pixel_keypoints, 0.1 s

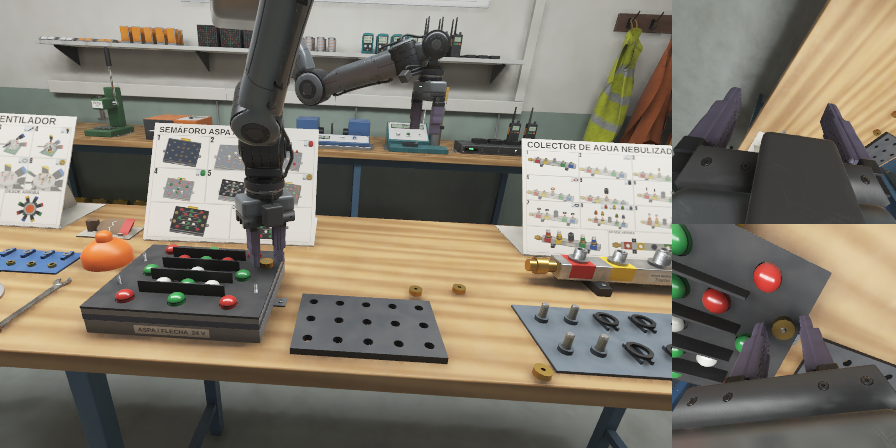R -131 61 690, -4 92 38, 86 -16 49, 36. L 249 -273 1030, -4 92 38, 30 37 -88, 94. Base. Camera 399, 4 -92 -38

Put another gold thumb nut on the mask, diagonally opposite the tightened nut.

R435440488422536488450528490 L592287500 B500500500
